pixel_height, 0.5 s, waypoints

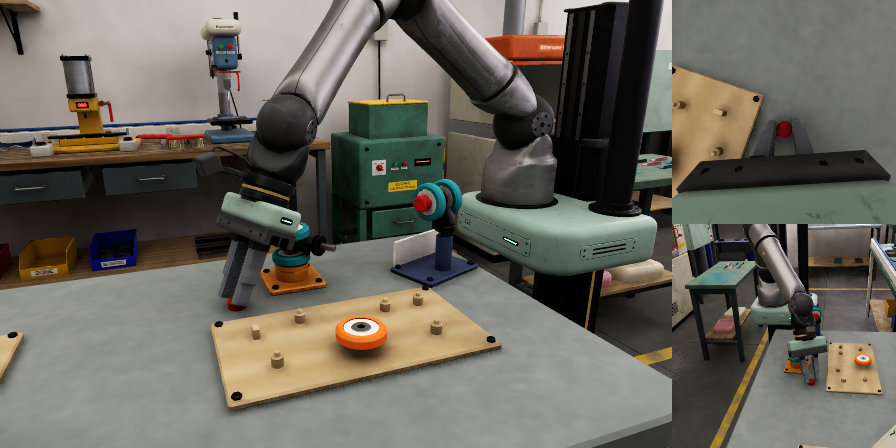R -134 263 568, -31 91 -29, -68 0 73, 22. Camera 285, -1 29 96, 100 2 0

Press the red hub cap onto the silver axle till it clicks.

R234291022500500500513
